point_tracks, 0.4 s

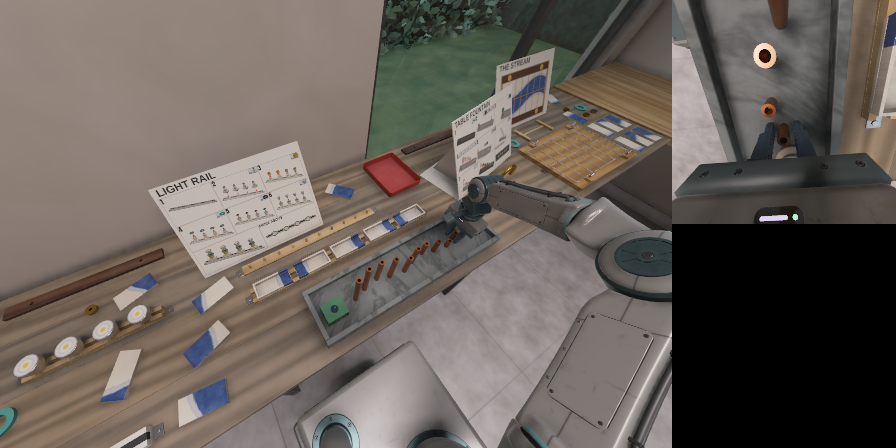R 393 41 808, 0 59 81, -49 -70 51, 26. Base. Head 60 54. Camera 718, 0 -58 -81
0: (467.9, 212.8, 0.711)
1: (457.1, 240.2, 0.796)
2: (447.0, 230.2, 0.820)
base: (0.000, 0.000, 0.000)
head: (1.051, 0.949)

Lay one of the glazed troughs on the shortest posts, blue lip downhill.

0: (471.6, 206.7, 0.690)
1: (460.1, 235.4, 0.775)
2: (449.6, 225.3, 0.798)
